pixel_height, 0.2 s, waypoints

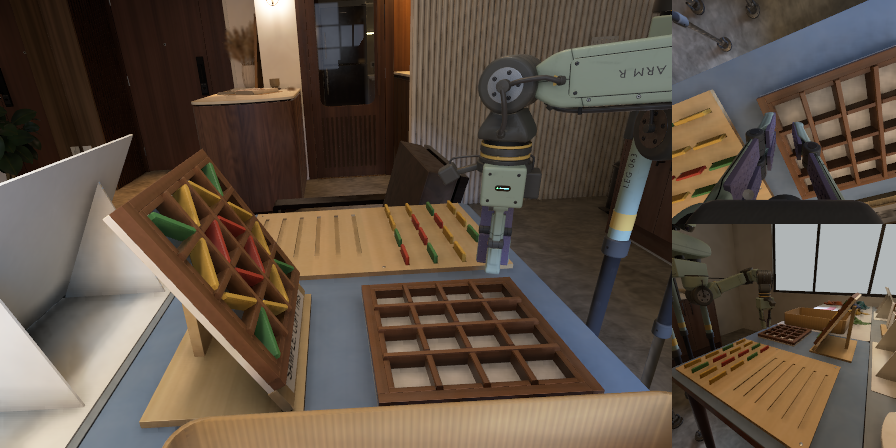R 220 285 533, -1 100 0, -33 0 -94, 21. Base. Camera 354, -2 38 92, 100 5 0

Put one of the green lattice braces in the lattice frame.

R483250069500518500500 B500500500
